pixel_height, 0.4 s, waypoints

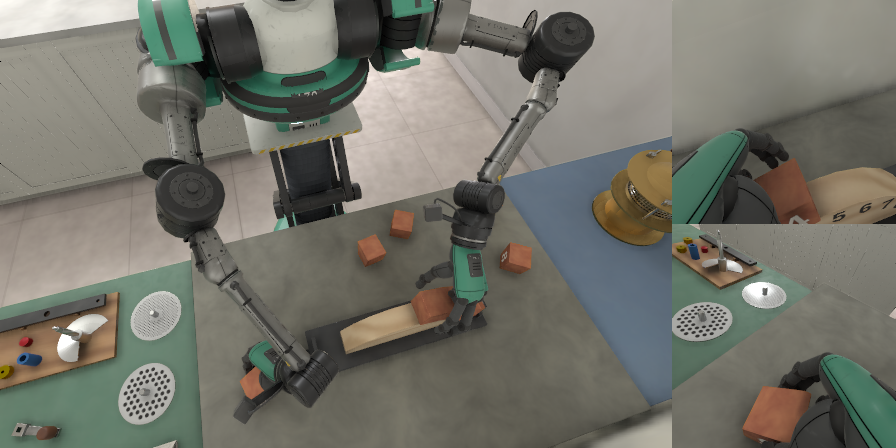R -162 727 58, -26 90 -34, -58 14 80, 44, tips 15 16 124, 23 75 125, 6 75 125, -10 40 61, -21 39 55. L 179 617 180, -41 89 -20, -31 7 95, 78, tips 15 0 125, 24 -93 126, 6 -93 126, -10 -41 64, -22 -40 58. Base. Camera 759, -1 86 51, 100 1 0

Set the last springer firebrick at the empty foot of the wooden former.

R257380043500502498485t503538488i498481495m499480494r500501496l500501497 L458286177503484497501t500500500i500500500m500500500r500501502l500501501 B500500500
